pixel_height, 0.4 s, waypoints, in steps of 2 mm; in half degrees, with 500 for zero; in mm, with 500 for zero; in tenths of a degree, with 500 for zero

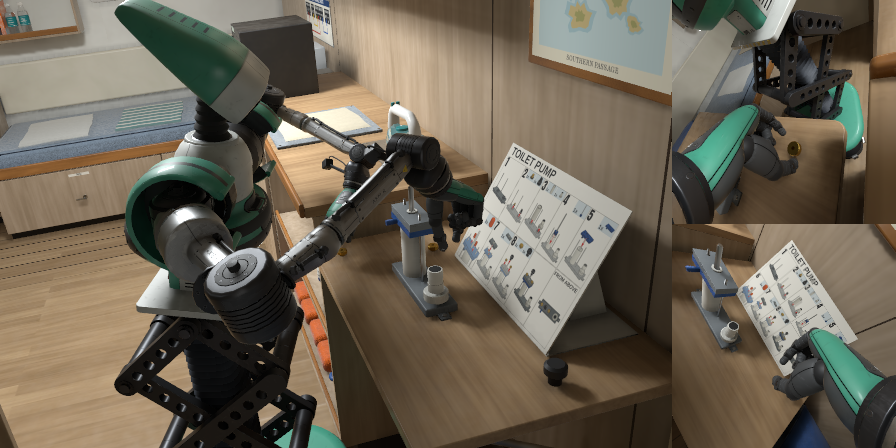R 148 507 981, 0 100 -1, 72 1 70, 10, tips 15 29 124, 15 65 125, 7 43 74, -10 40 66, -22 39 59. L -58 714 1414, 0 100 0, 59 0 81, 26, tips 15 -18 125, 15 -76 125, 6 -43 74, -10 -40 66, -21 -39 59. Base. Camera 1550, -4 42 91, 100 10 0

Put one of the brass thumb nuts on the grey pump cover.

R449238522500500500499t500500500i499500500m500500500r500500500l500500500 L340245413500500500492t501491499i501506500m500500499r500500499l500500499 B500500500
